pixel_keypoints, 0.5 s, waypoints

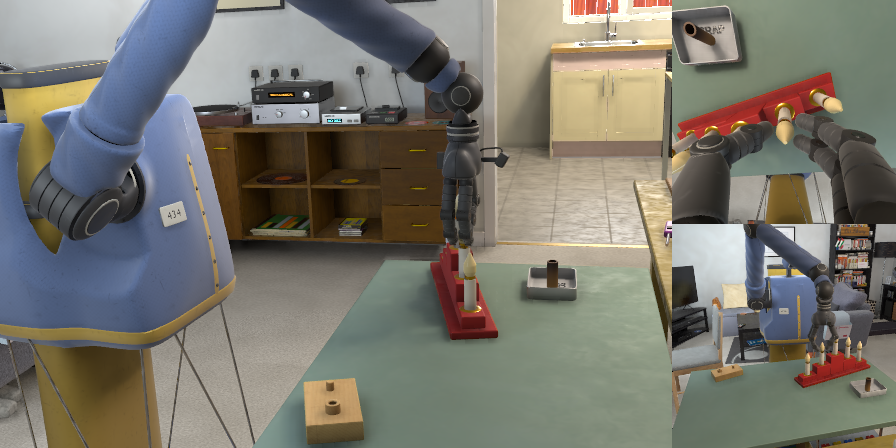R 246 14 1617, 5 96 26, -39 26 -88, 27, tips 0 -25 177, 15 24 178, -15 24 178. Camera 615, -6 -96 -26

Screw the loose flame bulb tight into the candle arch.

R625418501628507493624511508t500508500i500489500m500491500
